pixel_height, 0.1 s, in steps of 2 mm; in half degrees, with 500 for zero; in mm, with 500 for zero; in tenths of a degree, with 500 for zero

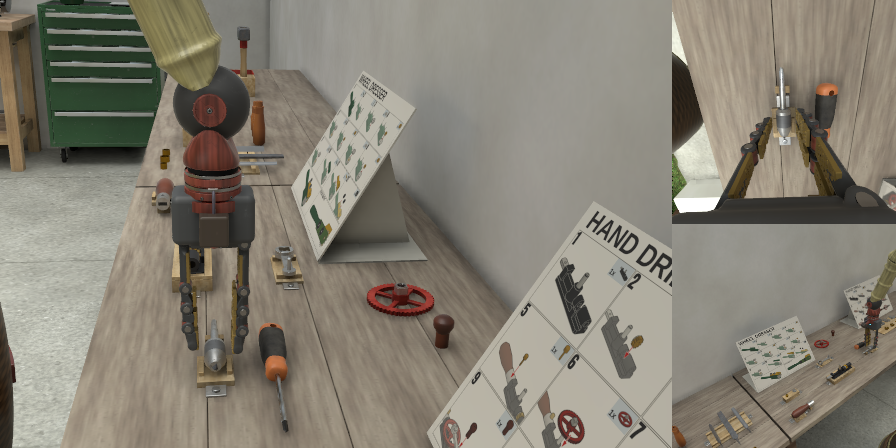R -130 424 776, -1 100 0, 99 1 17, 39. Base. Camera 1255, 1 34 94, 100 -4 0

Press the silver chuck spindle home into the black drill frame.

R214340409500500500500 B500500500
